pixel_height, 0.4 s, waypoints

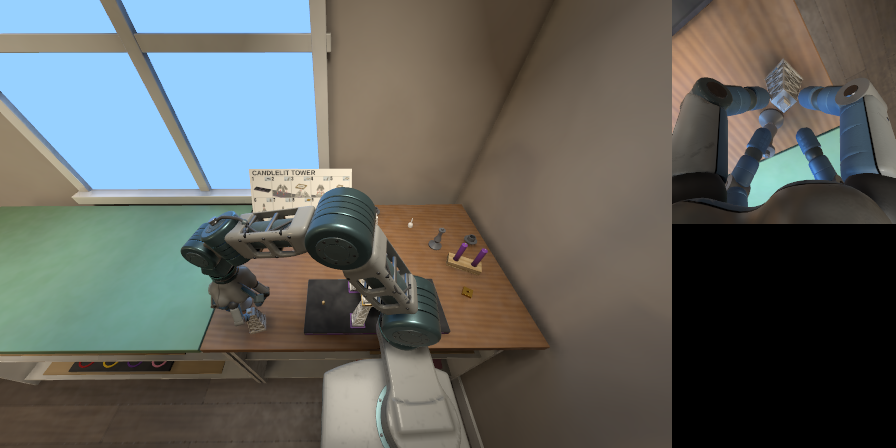R -255 608 284, 0 100 0, -97 0 -25, 47, tips 0 -33 157, 33 0 158, 0 33 158, -34 0 158. Base. Head 0 45. Camera 754, 0 71 71, 100 0 0

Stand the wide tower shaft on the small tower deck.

R250312093500499500501t500499500i500500500m500500500r500500500 B500500500
